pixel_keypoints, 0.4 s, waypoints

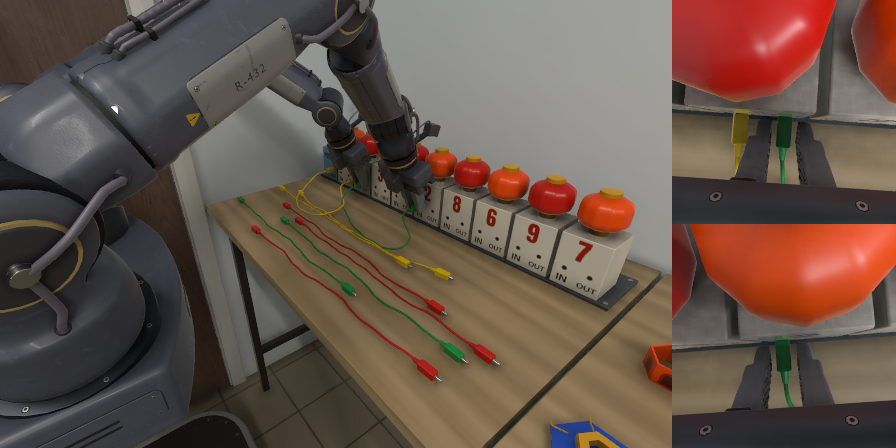R 177 -44 781, 37 65 66, 57 41 -71, 21. L 66 -115 928, 37 65 66, 56 41 -72, 20. Base. Camera 379, -5 -89 -46

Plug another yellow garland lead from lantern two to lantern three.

R564406497569462500584474494 L508379498529437495518429501 B500500500
